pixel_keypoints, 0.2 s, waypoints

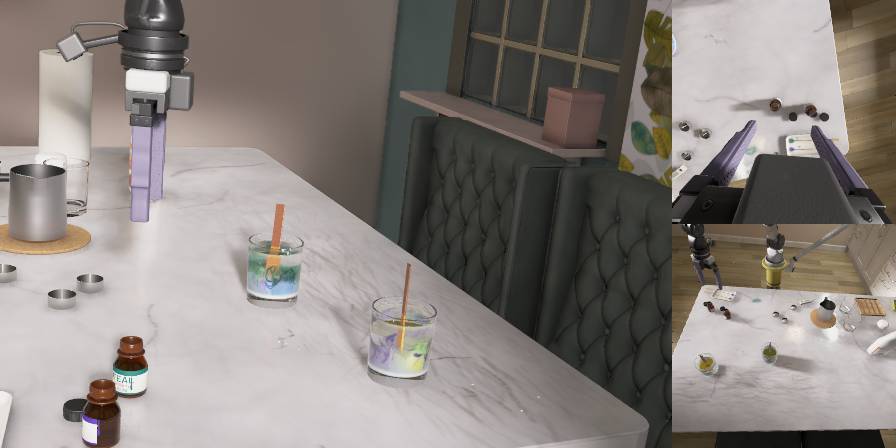R -197 -27 1031, -9 96 28, 2 28 -96, 80. Camera 514, 9 -96 -28

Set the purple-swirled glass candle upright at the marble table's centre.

hold
